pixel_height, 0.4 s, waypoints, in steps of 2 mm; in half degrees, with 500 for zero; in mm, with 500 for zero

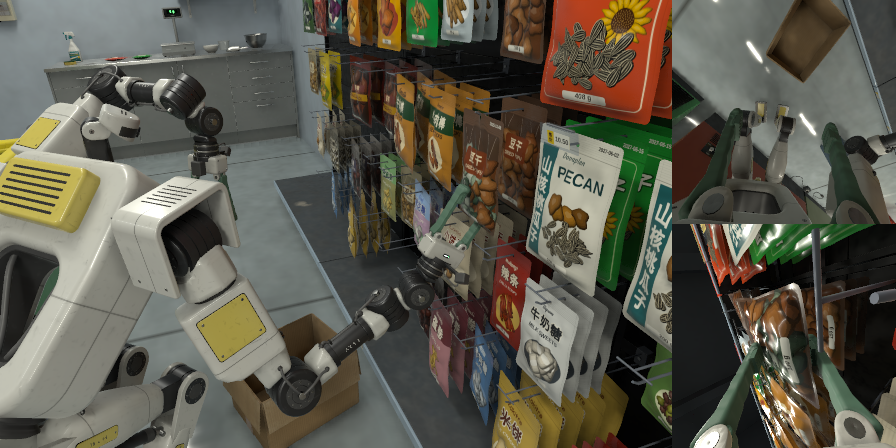R 286 423 973, 54 -83 16, 79 56 23, 68. L -366 512 1171, -6 99 -11, 88 0 -47, 124. Camera 1334, -2 43 90, 100 6 0

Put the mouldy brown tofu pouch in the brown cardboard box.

R472198456500500500463 L211213411502500499500
